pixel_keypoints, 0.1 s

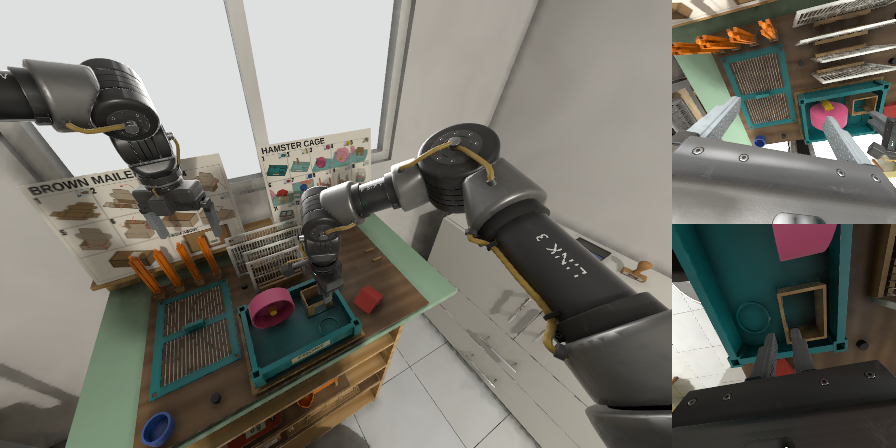R -30 191 621, 0 78 63, -50 -55 67, 20. L -335 18 527, 0 78 63, 100 -4 4, 110. Base. Camera 1481, 0 -78 -63

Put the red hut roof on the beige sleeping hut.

R506556527509607525502592521 L331441501 B500500500
